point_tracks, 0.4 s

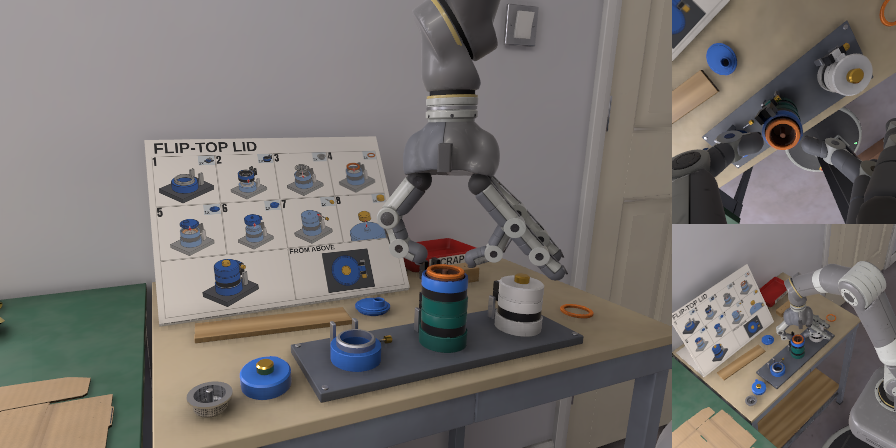R 141 48 594, 2 98 22, 95 5 -32, 45, tips 0 -37 159, 30 125 156, 0 32 160, -30 122 159. Base. Camera 303, 0 -97 -22
0: (448.8, 166.1, 0.568)
1: (420.1, 258.8, 0.605)
2: (472.6, 262.7, 0.583)
3: (0.000, -0.037, 0.159)
4: (0.030, 0.125, 0.156)
5: (0.000, 0.032, 0.160)
6: (-0.030, 0.122, 0.159)
base: (0.000, 0.000, 0.000)

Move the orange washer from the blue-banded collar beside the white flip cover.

0: (447.8, 174.2, 0.571)
1: (419.7, 266.0, 0.607)
2: (471.1, 270.1, 0.586)
3: (0.000, -0.035, 0.158)
4: (0.030, 0.124, 0.158)
5: (0.000, 0.033, 0.160)
6: (-0.030, 0.126, 0.156)
